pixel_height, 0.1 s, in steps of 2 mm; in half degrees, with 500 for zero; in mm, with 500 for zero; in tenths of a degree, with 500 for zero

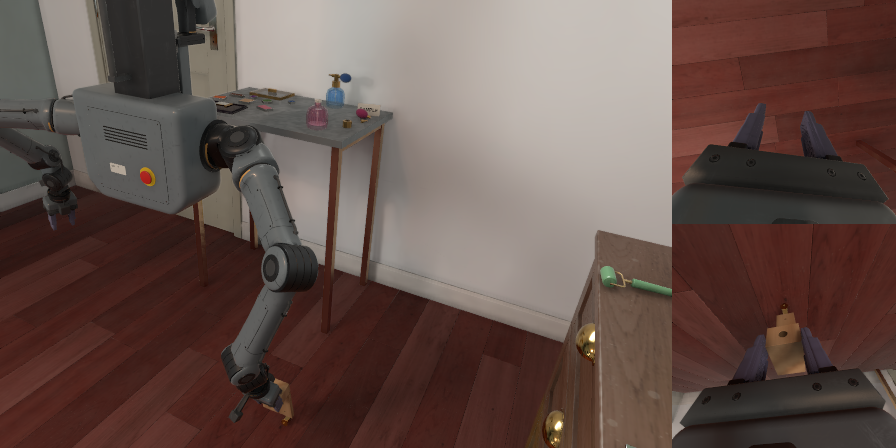R -121 1055 935, 18 89 41, -91 0 41, 47. L -944 845 1518, -22 95 22, 70 0 72, 50. Base. Camera 1245, 3 46 89, 100 -6 0

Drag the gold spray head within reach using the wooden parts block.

R269392107501499500490 L062222200 B500500500
